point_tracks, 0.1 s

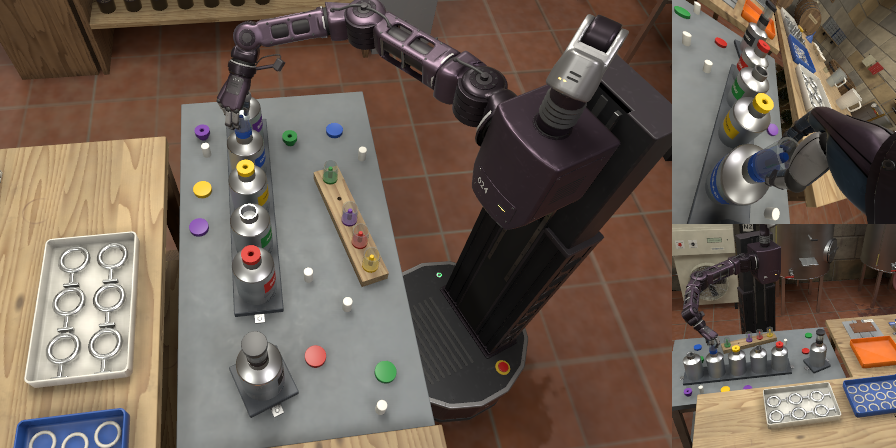R -230 -248 1354, -5 53 85, -40 77 -50, 33, tips 10 9 104, 14 55 105, 4 54 104, -9 36 47, -19 35 42. Base. Camera 1250, 4 -53 -85
0: (234.7, 83.4, 1.253)
1: (245.1, 112.9, 1.367)
2: (234.5, 127.8, 1.341)
3: (0.010, 0.009, 0.104)
4: (0.014, 0.055, 0.105)
5: (0.004, 0.054, 0.104)
6: (-0.009, 0.036, 0.047)
7: (-0.019, 0.035, 0.042)
base: (0.000, 0.000, 0.000)

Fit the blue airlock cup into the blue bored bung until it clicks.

0: (233.4, 81.8, 1.254)
1: (243.3, 113.1, 1.365)
2: (235.5, 124.2, 1.346)
3: (0.011, 0.016, 0.103)
4: (0.015, 0.052, 0.104)
5: (0.004, 0.051, 0.103)
6: (-0.009, 0.037, 0.047)
